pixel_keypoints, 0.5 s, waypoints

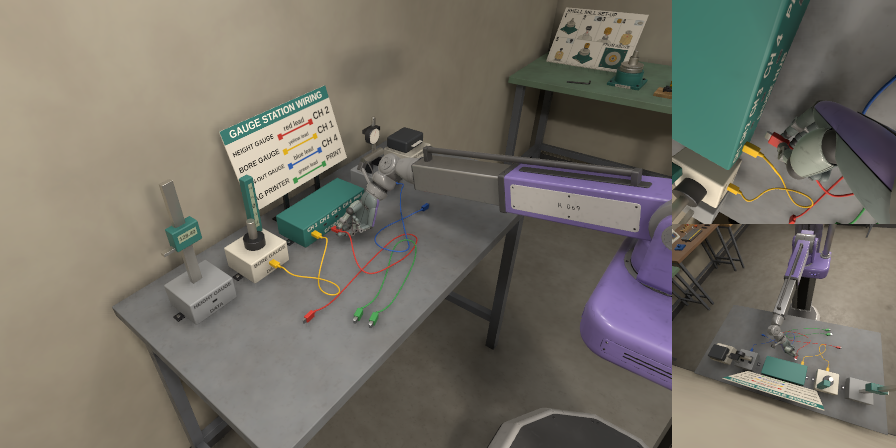R 9 6 1383, -82 49 -29, 16 69 70, 2, tips 17 54 115, 19 75 123, 1 67 125, -8 25 74, -19 28 73. Base. Camera 1720, -6 -81 -58

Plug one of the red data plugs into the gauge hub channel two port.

R530472509497497511497501506t499521485i501488499m502488496r500500502l503500499 B500500500
